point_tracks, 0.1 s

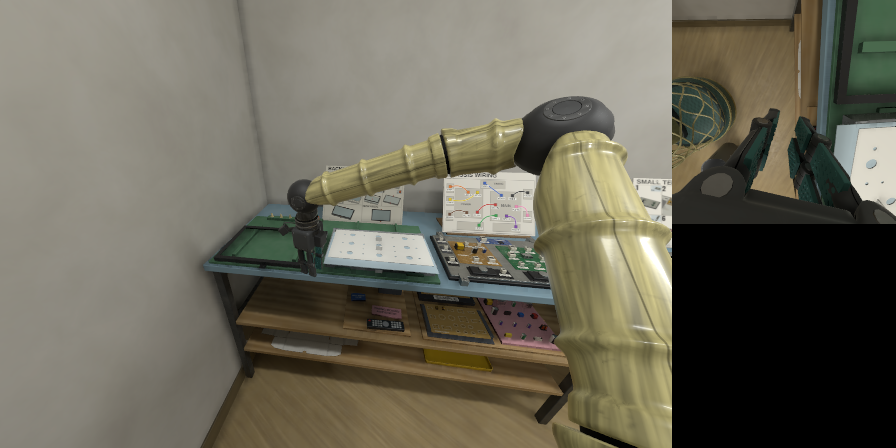R -75 129 686, 2 86 51, 45 -46 76, 24. Base. Head -8 27. Camera 544, 0 -89 -46
0: (307.3, 232.1, 0.625)
1: (306.8, 269.4, 0.670)
2: (314.4, 260.7, 0.703)
base: (0.000, 0.000, 0.000)
head: (-0.134, 0.477)

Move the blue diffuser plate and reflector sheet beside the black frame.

0: (305.2, 235.1, 0.618)
1: (307.8, 269.1, 0.678)
2: (314.7, 259.0, 0.708)
